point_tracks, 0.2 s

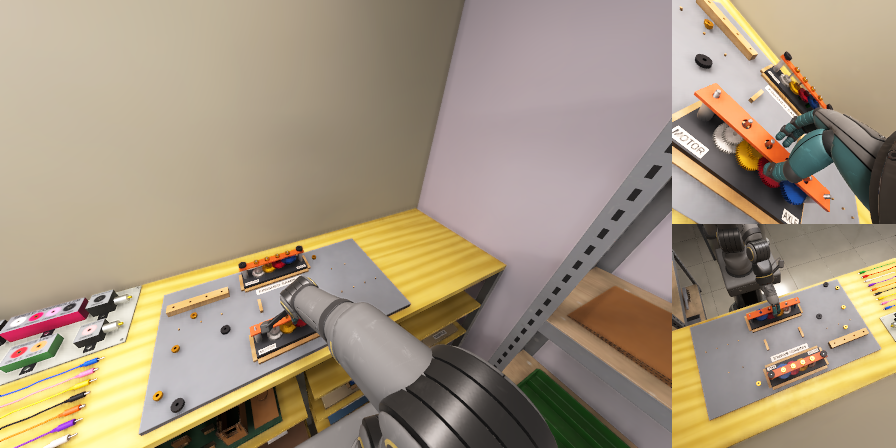R -119 244 613, 1 83 56, -40 -51 76, 34, tips 13 16 105, 20 63 106, 5 63 106. Base. Camera 625, 0 -83 -55
0: (285.3, 282.7, 0.545)
1: (294.1, 320.6, 0.592)
2: (289.0, 304.6, 0.633)
3: (0.013, 0.016, 0.105)
4: (0.020, 0.063, 0.106)
5: (0.005, 0.063, 0.106)
base: (0.000, 0.000, 0.000)

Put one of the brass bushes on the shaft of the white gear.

0: (283.8, 277.4, 0.536)
1: (292.4, 316.7, 0.582)
2: (287.4, 300.7, 0.623)
3: (0.013, 0.015, 0.105)
